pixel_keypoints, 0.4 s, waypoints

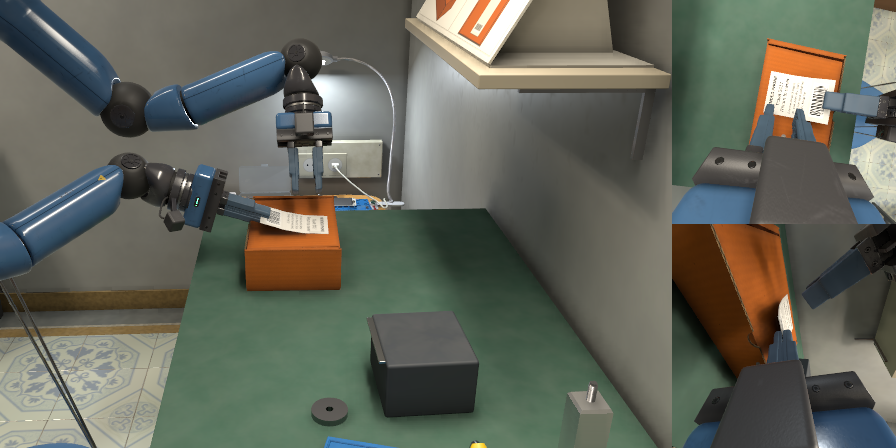R -123 -16 1166, 95 27 17, 32 -87 -37, 0. L -50 -67 1194, 5 99 -15, -100 5 -6, 28. Base. Camera 542, 1 -92 -40

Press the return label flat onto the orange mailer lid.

R356458502423496502427480502 L464376476453481475482479475 B500500500
